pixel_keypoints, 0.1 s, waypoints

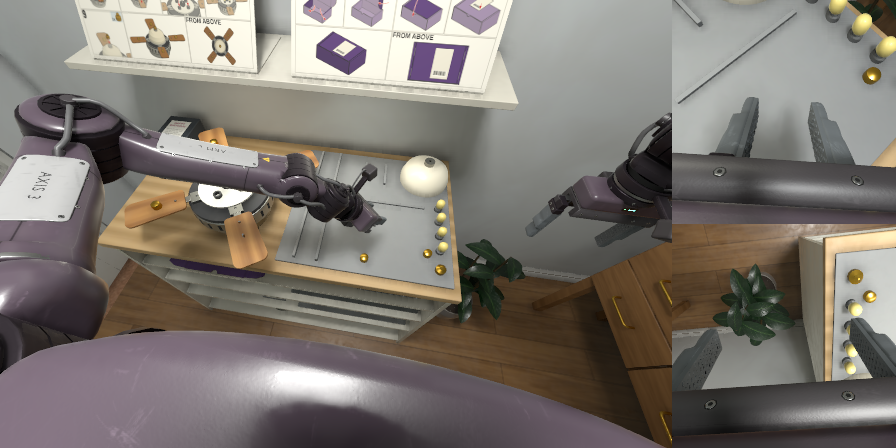R 419 18 468, 0 54 84, -98 -15 10, 110. L 101 -27 667, 56 9 82, 55 70 -45, 42. Base. Head 10 57. Camera 1495, 0 -54 -84

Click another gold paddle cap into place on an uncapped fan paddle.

R792449500 L549502519574527513561500515 B500500500 E500499
